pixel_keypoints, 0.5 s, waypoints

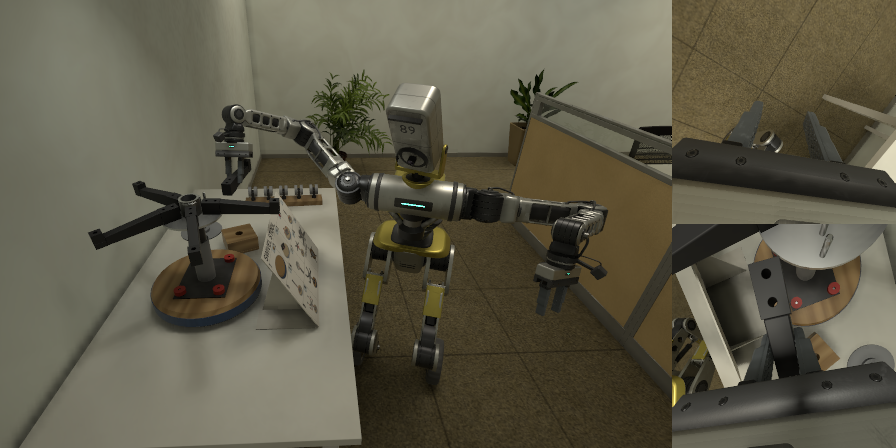R -338 -149 1214, -3 99 16, -100 -5 7, 26. L 554 220 948, -9 97 25, -90 3 -43, 52. Base. Camera 839, 1 -86 -51

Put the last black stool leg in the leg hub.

R384369456385427457379426458 L721560500 B500500500
